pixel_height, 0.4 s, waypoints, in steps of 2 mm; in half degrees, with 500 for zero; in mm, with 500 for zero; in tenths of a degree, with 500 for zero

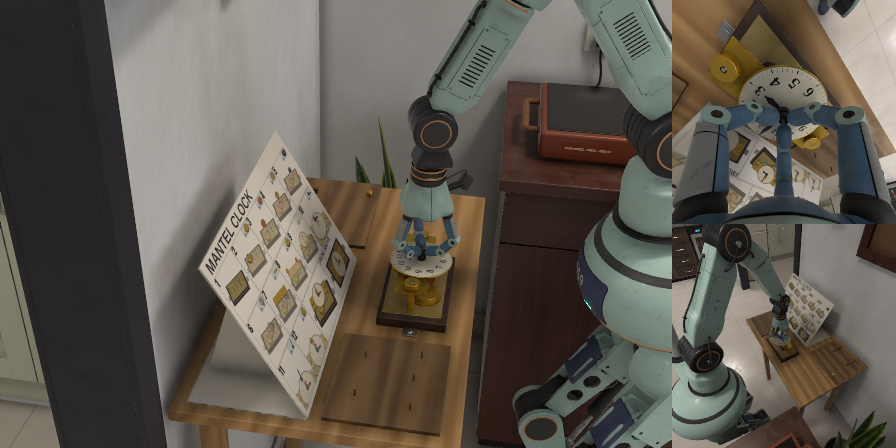R 152 923 1308, -1 100 0, 11 0 -99, 11, tips 0 -14 132, 11 7 132, -12 7 132. Base. Camera 1816, 0 55 83, 100 0 0

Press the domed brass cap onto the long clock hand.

R418234458500500500513t500495501i505504500m494504501
